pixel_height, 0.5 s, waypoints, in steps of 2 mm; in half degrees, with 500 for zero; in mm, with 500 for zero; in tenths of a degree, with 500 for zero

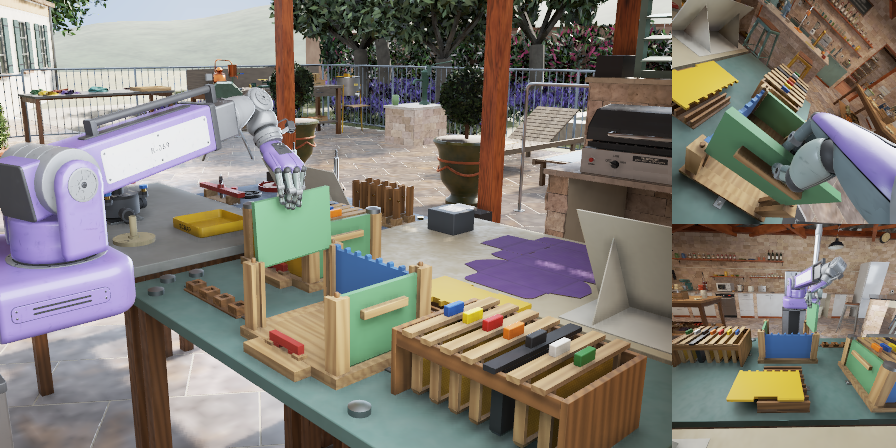R -98 327 1459, 1 100 2, 64 1 -77, 7, tips 15 40 123, 21 61 123, 4 62 125, -12 68 119, -28 70 108. Base. Camera 1398, 0 25 97, 100 0 0

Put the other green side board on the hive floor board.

R294236494497500503493t501521491i499489497m500491497r500500501l500500500
